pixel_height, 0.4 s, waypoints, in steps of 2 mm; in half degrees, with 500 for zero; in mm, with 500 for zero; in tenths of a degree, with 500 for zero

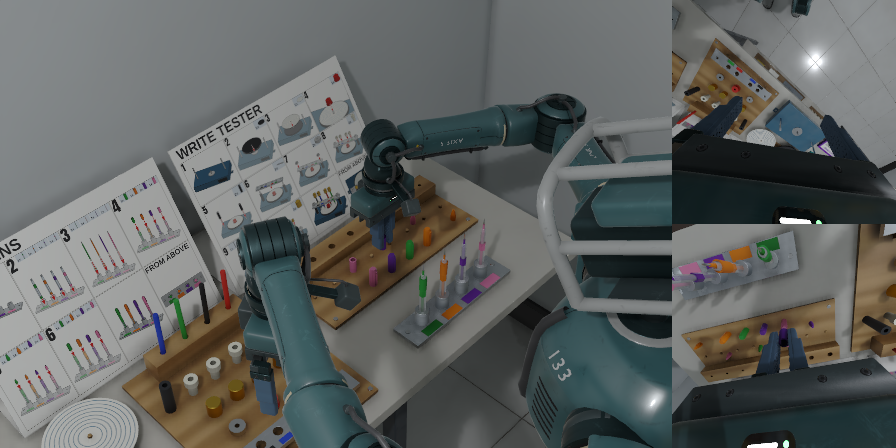R 37 1135 1220, -1 100 0, -72 -1 -69, 12. L -101 931 766, 0 100 0, -27 0 -96, 110. Base. Camera 2134, -3 67 74, 100 4 0

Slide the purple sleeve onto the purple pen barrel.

R465220514500500499488 L283367602500500500500 B500500500
